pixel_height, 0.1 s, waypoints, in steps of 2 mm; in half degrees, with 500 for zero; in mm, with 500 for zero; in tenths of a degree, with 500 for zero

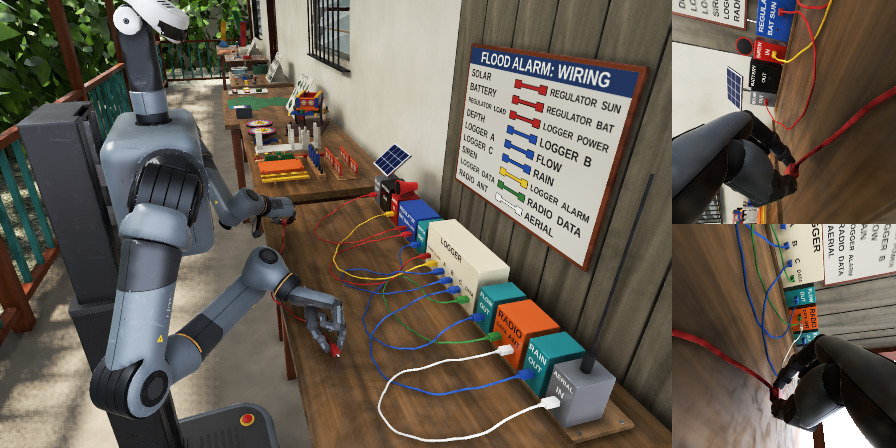R -14 634 693, 25 74 -63, 97 -18 17, 2, tips 15 34 123, 25 60 125, 6 45 64, -14 43 57. L -178 635 1278, -8 73 68, -93 18 -31, 2, tips 15 -33 124, 25 -59 126, 6 -45 64, -14 -43 57. Base. Camera 1499, 0 45 89, 100 1 0

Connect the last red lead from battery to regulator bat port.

R346330432501486500498t503512497i499488495m500500499r500500500 L292218432499514499498t503486496i499515495m500500500r500500500 B500500500
